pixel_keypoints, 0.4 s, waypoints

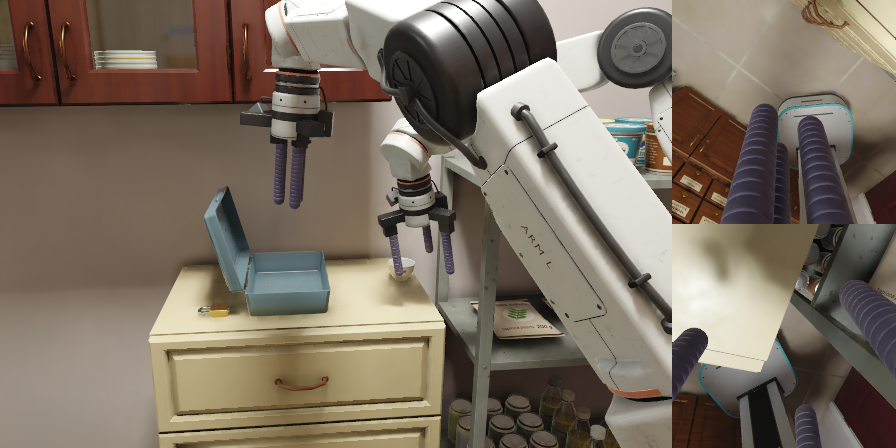R 179 76 1116, 19 89 42, 26 -46 85, 98. L -69 -39 848, -8 95 29, 55 -20 81, 18. Camera 475, -1 -96 -27

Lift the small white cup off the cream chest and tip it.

R559470612556563620567521607 L400382533398494524388501524
